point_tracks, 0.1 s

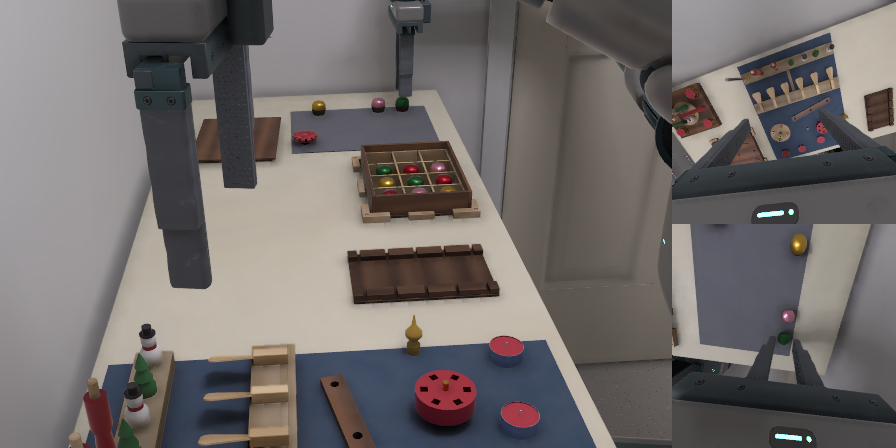R 129 -261 1548, 2 88 47, -6 -47 88, 32. L -81 -6 559, 3 88 48, 12 -48 87, 128. Base. Camera 563, -3 -88 -48
0: (404.0, 22.2, 1.492)
1: (404.7, 89.8, 1.525)
2: (401.0, 80.8, 1.571)
10: (197.3, 41.0, 0.501)
11: (239.7, 168.2, 0.623)
12: (186.6, 270.9, 0.494)
base: (0.000, 0.000, 0.000)

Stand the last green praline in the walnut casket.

0: (403.5, 23.8, 1.493)
1: (404.4, 91.3, 1.527)
2: (400.7, 82.1, 1.573)
10: (197.4, 41.1, 0.501)
11: (239.8, 168.2, 0.623)
12: (186.6, 271.2, 0.494)
